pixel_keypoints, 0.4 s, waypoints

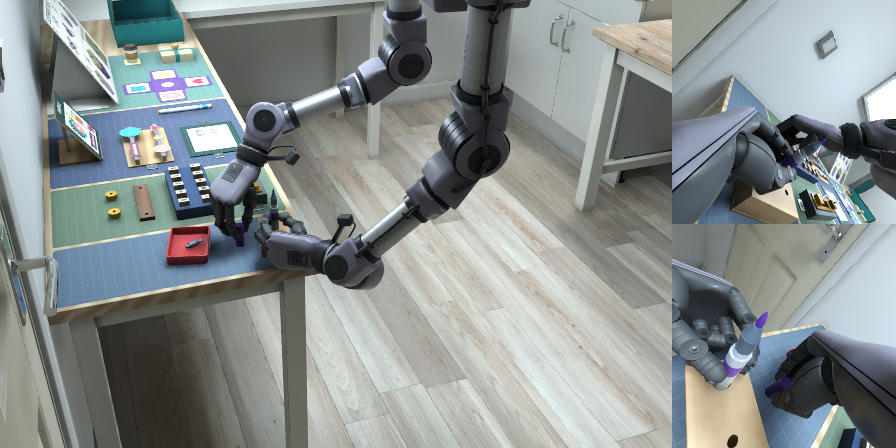R -195 11 1521, -1 85 53, -64 41 -65, 12, tips 14 32 125, 22 61 126, 5 57 125, -11 40 66, -27 37 59. L -121 -10 1482, -34 -50 79, 94 -18 29, 10, tips 14 -32 124, 21 -57 125, 5 -57 125, -12 -43 56, -28 -40 51. Base. Camera 854, 1 -85 -53

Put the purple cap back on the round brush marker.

R399429500406504497399510503t501506498i500496499m500497500r500500499l500500500 L455539500443490499433493501t504468487i498519491m500514492r500500500l500501500
